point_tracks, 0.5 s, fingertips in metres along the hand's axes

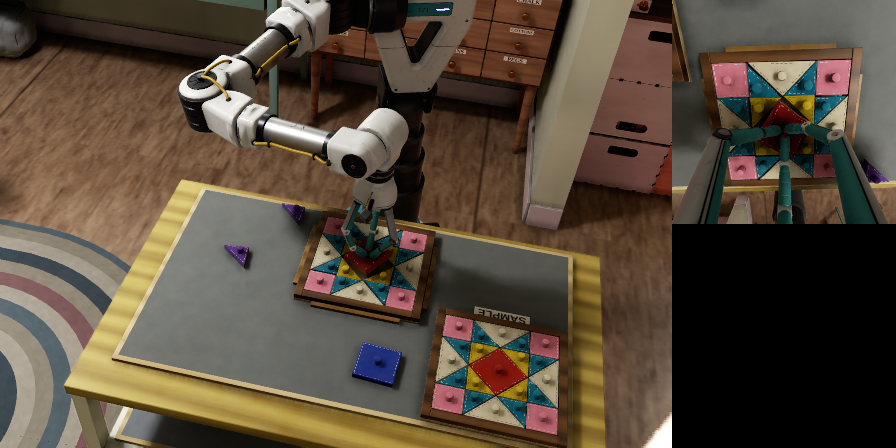R 65 54 1566, -5 72 69, -71 -51 48, 6, tips 0 -12 198, 9 2 200, -5 4 199. Base. Camera 1992, 5 -72 -69
0: (372.5, 206.0, 1.483)
1: (372.3, 253.2, 1.560)
2: (362.9, 246.5, 1.572)
3 thumb: (0.000, -0.012, 0.198)
4 index: (0.009, 0.002, 0.200)
5 middle: (-0.005, 0.004, 0.199)
base: (0.000, 0.000, 0.000)

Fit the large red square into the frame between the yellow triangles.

0: (372.6, 209.9, 1.489)
1: (372.3, 257.6, 1.565)
2: (363.4, 249.0, 1.581)
3 thumb: (0.000, 0.001, 0.194)
4 index: (-0.013, -0.008, 0.190)
5 middle: (0.013, -0.008, 0.190)
